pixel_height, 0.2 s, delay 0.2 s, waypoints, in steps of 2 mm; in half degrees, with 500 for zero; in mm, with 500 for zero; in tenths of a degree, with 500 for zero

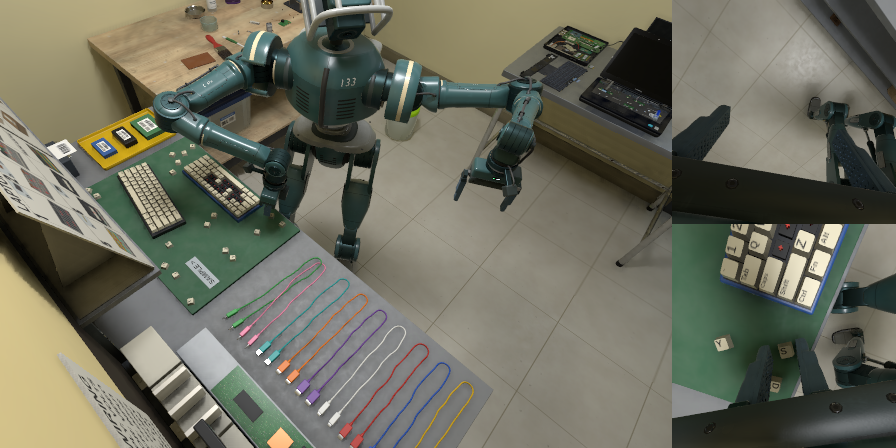R -136 974 786, -18 98 3, 18 0 98, 26. L 432 757 668, 0 100 0, -97 0 24, 110. Base. Camera 1825, 6 80 60, 100 -8 0

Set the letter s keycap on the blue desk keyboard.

R267207425500500500500 L479200534 B500500500
